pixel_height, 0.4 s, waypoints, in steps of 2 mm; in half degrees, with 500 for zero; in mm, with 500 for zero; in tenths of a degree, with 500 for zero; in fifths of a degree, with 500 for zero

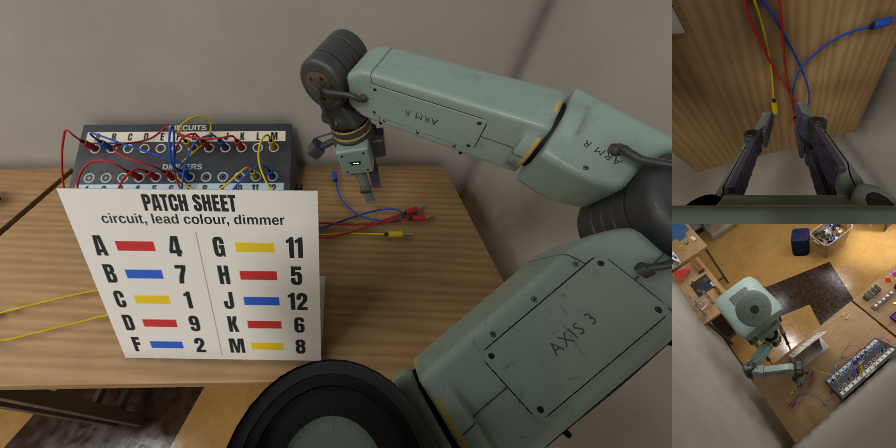R 69 340 415, 28 94 18, 9 -21 97, 28. Base. Head -2 47. Camera 1311, 0 73 68, 100 0 0

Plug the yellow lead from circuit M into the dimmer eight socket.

R386220440507501462500 B500500500
